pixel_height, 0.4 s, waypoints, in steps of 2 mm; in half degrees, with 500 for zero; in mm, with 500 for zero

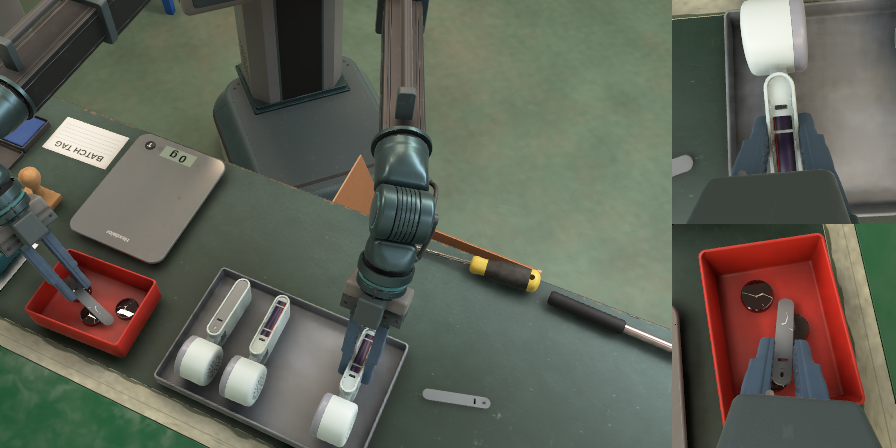R -356 844 461, 43 84 -33, -61 0 -79, 15. L 41 852 343, -19 87 -45, -92 0 40, 22. Camera 1644, 1 83 56, 100 -2 0

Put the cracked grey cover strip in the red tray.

R076289395499500499485 L356371392498500501478
